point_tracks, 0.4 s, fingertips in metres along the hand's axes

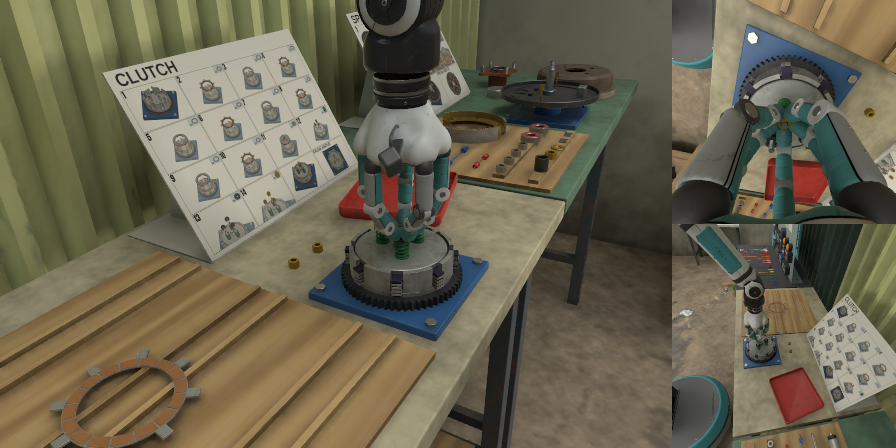R 79 1 642, 6 89 46, -40 -40 82, 10, tips 0 -12 146, 12 -4 146, 8 10 146, -8 11 147, -12 -5 146. Camera 398, -6 -89 -45
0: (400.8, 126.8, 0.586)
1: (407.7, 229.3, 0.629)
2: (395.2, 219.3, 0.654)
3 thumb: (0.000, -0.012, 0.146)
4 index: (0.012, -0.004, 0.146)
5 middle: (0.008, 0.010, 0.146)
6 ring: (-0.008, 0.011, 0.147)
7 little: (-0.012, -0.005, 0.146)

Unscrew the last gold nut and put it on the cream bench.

0: (400.7, 125.7, 0.586)
1: (409.6, 224.0, 0.638)
2: (392.9, 222.7, 0.644)
3 thumb: (0.000, 0.000, 0.138)
4 index: (-0.004, 0.001, 0.135)
5 middle: (-0.003, -0.003, 0.136)
6 ring: (0.004, -0.006, 0.134)
7 little: (0.005, 0.003, 0.134)
